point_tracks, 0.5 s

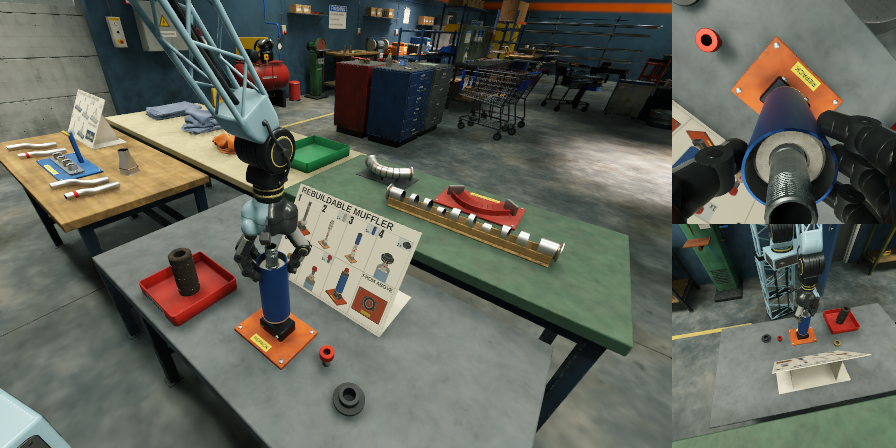R -142 93 710, -5 84 54, -100 -3 -5, 65, tips 0 -41 175, 30 35 177, 0 47 178, -30 36 177. Base. Camera 702, 4 -84 -54
0: (269.8, 219.3, 0.646)
1: (291.6, 264.2, 0.712)
2: (254.4, 263.3, 0.708)
3: (0.000, -0.041, 0.175)
4: (0.030, 0.035, 0.177)
5: (0.000, 0.047, 0.178)
6: (-0.030, 0.036, 0.177)
base: (0.000, 0.000, 0.000)

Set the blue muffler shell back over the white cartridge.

0: (269.8, 220.4, 0.647)
1: (292.4, 265.0, 0.714)
2: (253.7, 264.2, 0.710)
3: (0.000, -0.043, 0.175)
4: (0.030, 0.037, 0.178)
5: (0.000, 0.049, 0.178)
6: (-0.030, 0.038, 0.178)
